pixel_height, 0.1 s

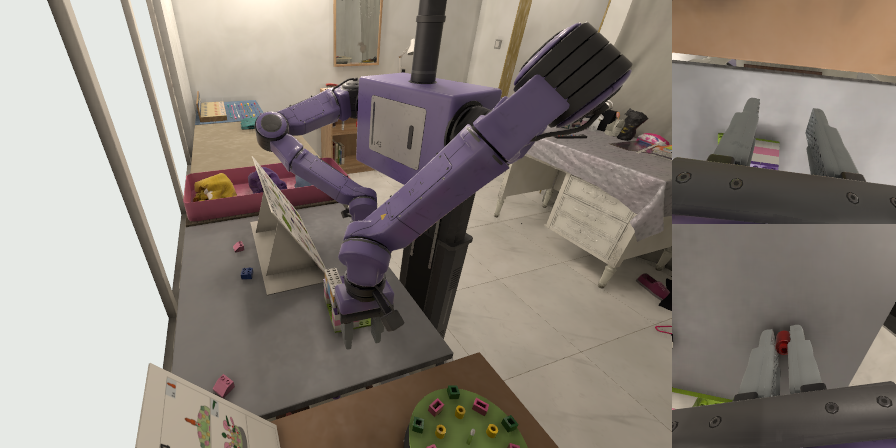R 76 645 819, -1 100 0, 75 0 67, 14. L 50 513 421, 0 100 0, -97 0 -24, 47. Base. Camera 667, 0 53 85, 100 0 0

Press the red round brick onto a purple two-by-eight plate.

R359254048500496500486 L361335153 B500500500
